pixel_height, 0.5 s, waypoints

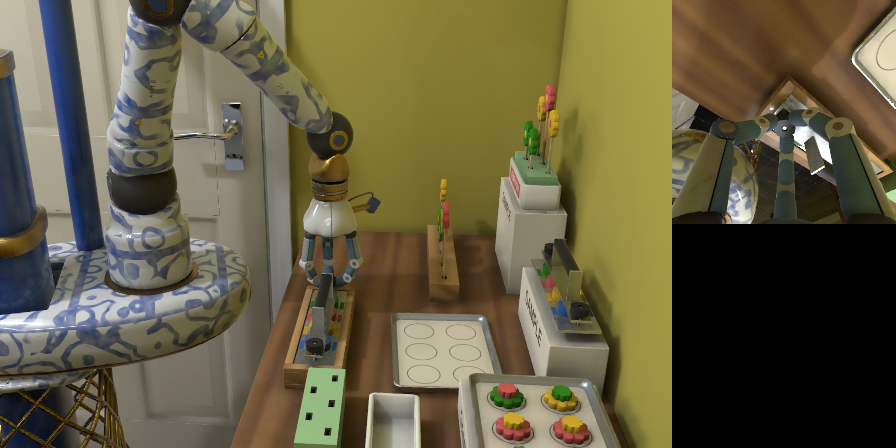R -13 542 1094, -1 100 0, 8 0 -100, 18, tips 0 -16 145, 17 5 145, -12 11 145. Base. Camera 608, 0 38 93, 100 0 0

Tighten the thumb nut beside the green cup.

R328277067499552500485t500522487i467493480m524476479 B500500500
